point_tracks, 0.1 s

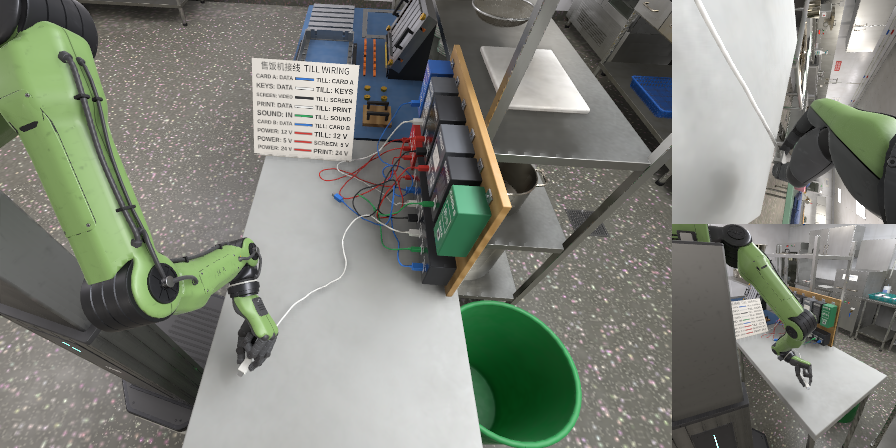R -186 287 714, -38 93 4, 88 37 -31, 4, tips 15 34 124, 16 61 125, 6 45 63, -10 43 56. Base. Camera 1628, 2 -61 -79
0: (267.4, 307.7, 0.709)
1: (241.7, 357.5, 0.717)
2: (250.8, 363.1, 0.710)
3: (0.015, 0.034, 0.124)
4: (0.016, 0.061, 0.125)
5: (0.006, 0.045, 0.063)
6: (-0.010, 0.043, 0.056)
base: (0.000, 0.000, 0.000)

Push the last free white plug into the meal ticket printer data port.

0: (266.5, 304.6, 0.696)
1: (241.0, 355.7, 0.704)
2: (248.8, 360.5, 0.698)
3: (0.016, 0.046, 0.120)
4: (0.017, 0.050, 0.121)
6: (-0.010, 0.044, 0.056)
